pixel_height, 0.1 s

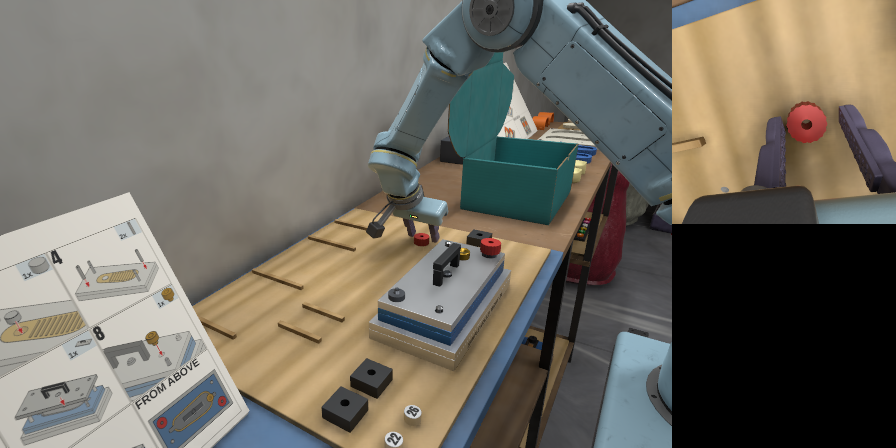R 143 397 856, 25 92 32, 79 0 -61, 42. Camera 432, -2 40 92, 100 5 0

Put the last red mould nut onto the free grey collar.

R413224048497500502500
